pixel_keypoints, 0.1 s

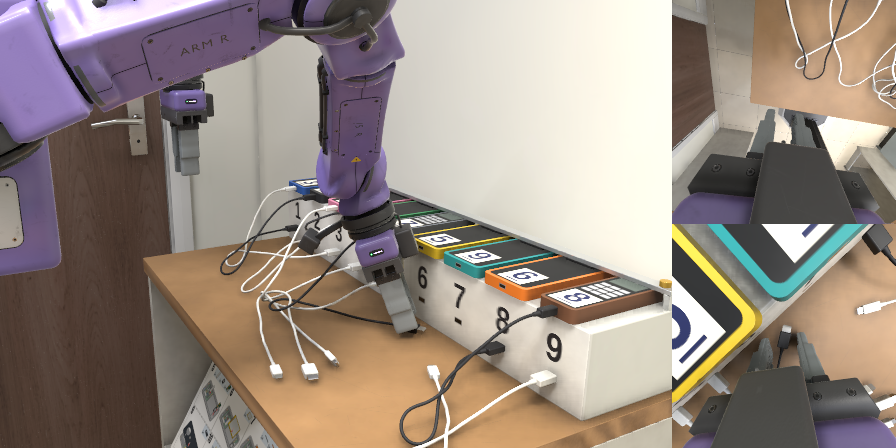R 90 120 907, 34 91 23, -8 27 -96, 36. L -242 -94 1114, 1 96 27, 47 24 -85, 26. Base. Camera 387, 0 -96 -27

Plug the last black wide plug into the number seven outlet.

R536518501565627502566652502 L346300500 B500500500
